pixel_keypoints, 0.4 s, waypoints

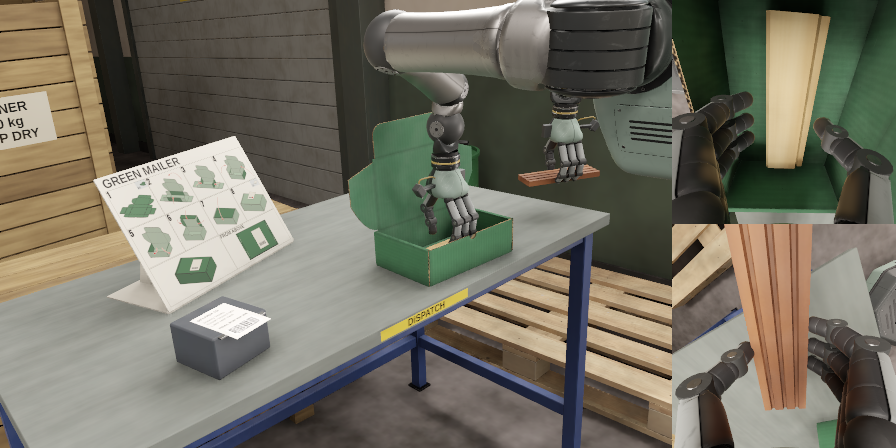R 578 -133 1591, 6 92 39, 25 37 -90, 51, tips 0 -39 144, 23 30 146, 0 30 146, -23 29 146. L 240 18 1342, 7 94 34, -59 -24 77, 61, tips 0 40 145, 23 -39 147, 0 -39 147, -23 -39 146. Base. Camera 541, -8 -94 -33

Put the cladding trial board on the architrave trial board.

R729342433717410432732419439t500518497i500491498m500491498r500491498 L611381434606459436624468453t500484500i500516500m500516500r500516500 B500500500
